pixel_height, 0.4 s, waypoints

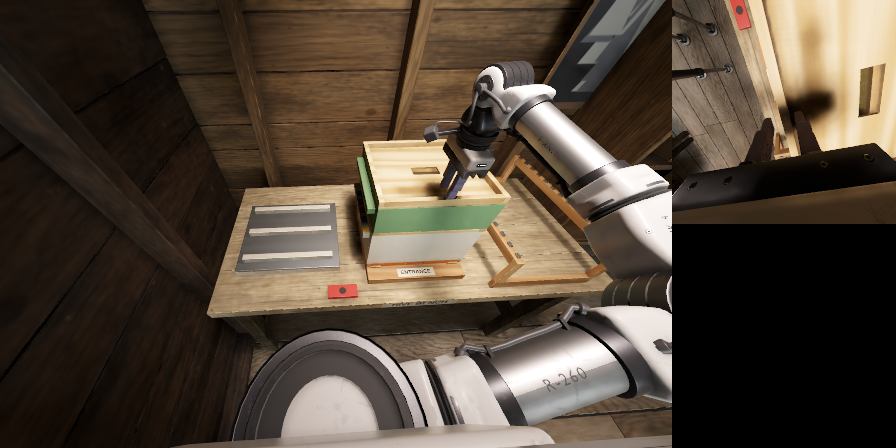R 273 354 422, -1 100 2, -6 -2 100, 30. Base. Camera 733, 0 76 66, 100 0 0

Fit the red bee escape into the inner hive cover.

R428183414500500500516 B500500500
